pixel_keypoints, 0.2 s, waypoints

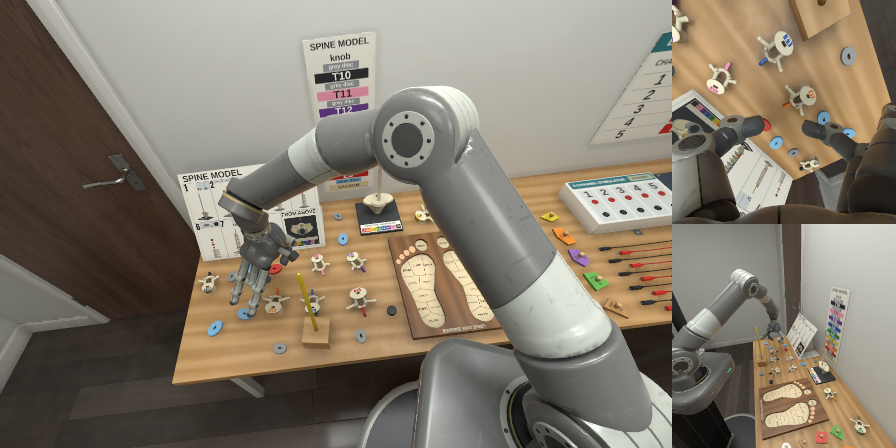R -163 130 834, 8 64 76, -55 66 -50, 46, tips 0 -37 161, 30 124 158, 0 33 160, -30 124 158. Base. Camera 858, -8 -63 -77

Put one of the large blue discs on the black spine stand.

R411552510430576508418600510t500499500i500501499m500501500r500501499
